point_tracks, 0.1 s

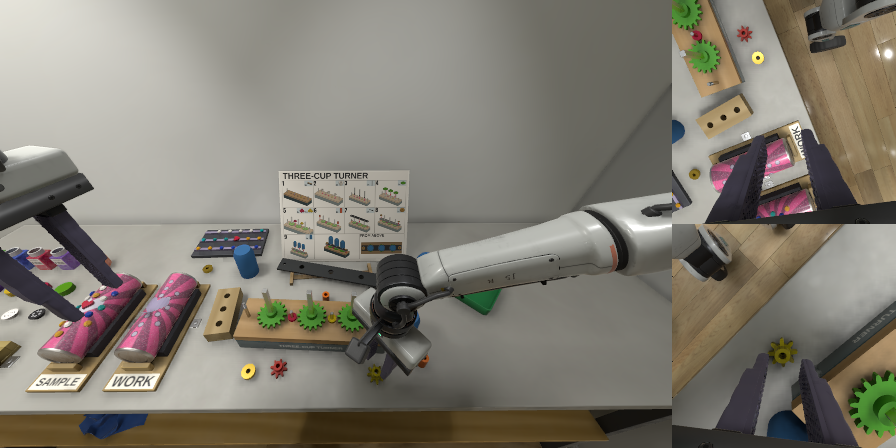R 87 283 461, 0 79 61, -61 -49 63, 33. L -312 89 283, 0 79 62, -24 60 -77, 37. Base. Head 10 38. Camera 572, 0 -79 -61
0: (385.2, 332.1, 0.387)
1: (387.1, 372.5, 0.444)
2: (368.3, 349.9, 0.477)
10: (0.7, 216.5, 0.209)
11: (61.5, 313.7, 0.261)
12: (110.7, 275.5, 0.305)
base: (0.000, 0.000, 0.000)
head: (0.167, 0.662)

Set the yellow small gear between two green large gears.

0: (386.3, 333.9, 0.389)
1: (388.0, 373.9, 0.446)
2: (369.3, 351.2, 0.480)
10: (0.8, 216.7, 0.209)
11: (61.5, 313.8, 0.261)
12: (110.7, 275.6, 0.305)
head: (0.164, 0.662)
